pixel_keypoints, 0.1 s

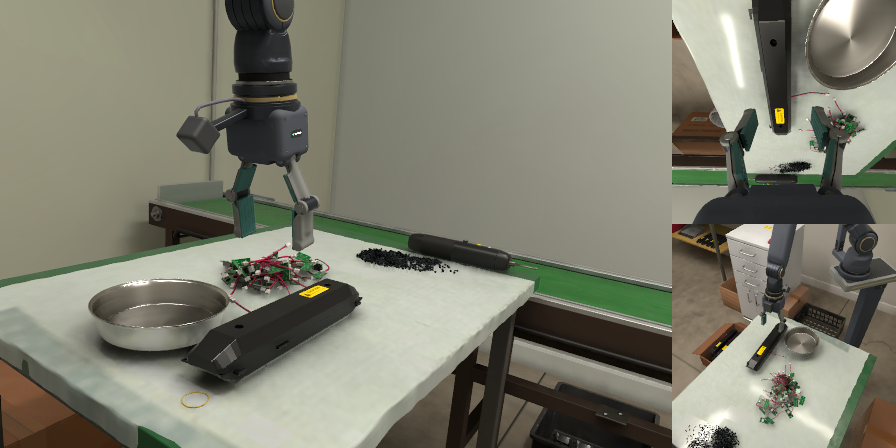R -68 9 553, 1 94 33, -86 -16 49, 66. Camera 261, 8 -97 -21

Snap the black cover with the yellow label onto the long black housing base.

R413308474454491475390472477
